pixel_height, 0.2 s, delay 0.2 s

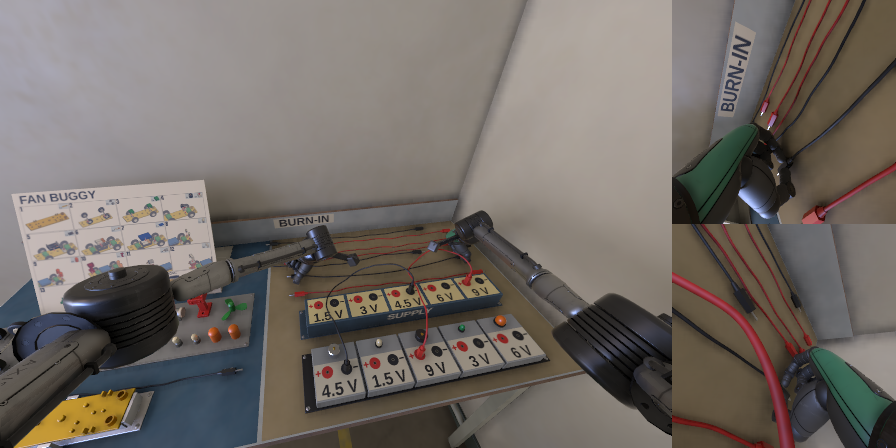R 400 538 550, 47 88 -7, -8 13 99, 1, tips 18 33 107, 20 55 108, 6 44 66, -10 41 58, -21 41 53. L -122 538 468, -45 87 -18, 15 -13 -98, 2, tips 17 -34 106, 18 -58 108, 7 -43 65, -10 -41 59, -21 -40 53. Base. Head 0 31. Camera 540, 0 59 80, 100 0 0

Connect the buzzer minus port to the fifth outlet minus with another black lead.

R461256001510497468499t500506496i501491495m500500498r499501498l500501499 L293276003502502532498t500498499i500504498m500499499r499499499l500500500 B500500500
